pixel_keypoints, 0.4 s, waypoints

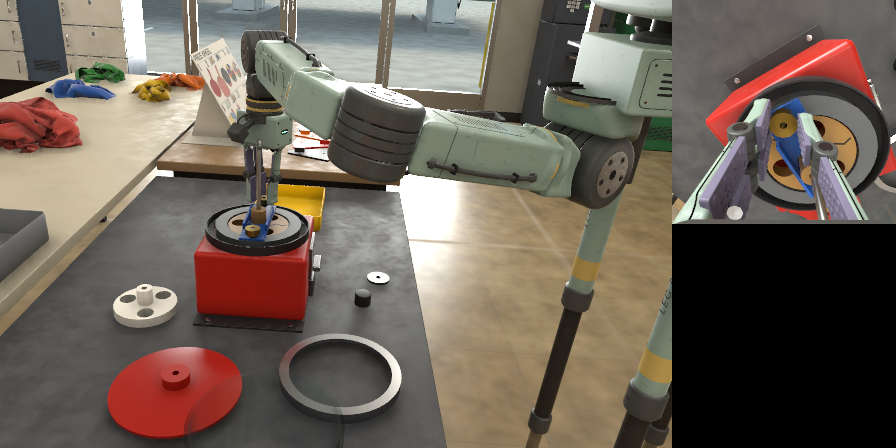R -130 -58 1011, -6 91 42, 85 27 -45, 23. Base. Camera 554, 6 -91 -42

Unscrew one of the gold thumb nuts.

R427354500426442515429459484 B500500500
